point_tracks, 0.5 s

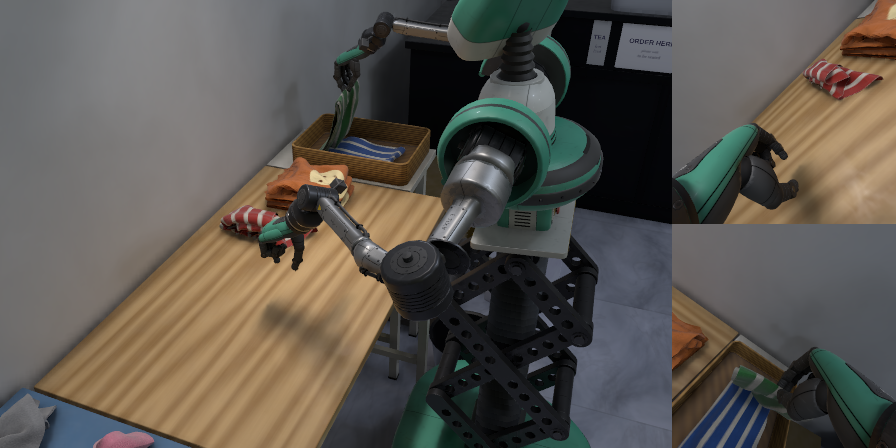R 35 -402 1994, 2 83 55, -91 -21 35, 0, tips 14 45 121, 18 60 125, 5 59 126, -13 53 122, -27 55 109. L -108 80 1445, 3 84 55, 84 28 -47, 19, tips 15 -23 124, 15 -70 126, 7 -43 74, -10 -40 66, -22 -39 60. Base. Camera 978, -3 -84 -55
0: (346.3, 47.5, 1.927)
1: (350.0, 87.6, 1.990)
2: (343.8, 86.7, 1.997)
3: (0.014, 0.045, 0.121)
4: (0.018, 0.060, 0.125)
5: (0.005, 0.059, 0.126)
6: (-0.013, 0.053, 0.122)
7: (-0.027, 0.055, 0.109)
10: (280.4, 212.9, 1.380)
11: (291.8, 262.9, 1.436)
12: (277.1, 257.4, 1.454)
13: (0.015, -0.023, 0.124)
14: (0.015, -0.070, 0.126)
15: (0.007, -0.043, 0.074)
16: (-0.010, -0.040, 0.066)
17: (-0.022, -0.039, 0.060)
base: (0.000, 0.000, 0.000)

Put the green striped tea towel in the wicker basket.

0: (360.9, 57.8, 1.927)
1: (364.3, 97.6, 1.990)
2: (357.9, 96.7, 1.997)
3: (0.019, 0.070, 0.107)
4: (0.020, 0.040, 0.117)
5: (0.005, 0.049, 0.121)
6: (-0.013, 0.053, 0.121)
10: (280.4, 213.0, 1.380)
11: (291.8, 263.0, 1.436)
12: (277.1, 257.5, 1.454)
15: (0.007, -0.044, 0.073)
16: (-0.010, -0.041, 0.066)
17: (-0.021, -0.039, 0.060)
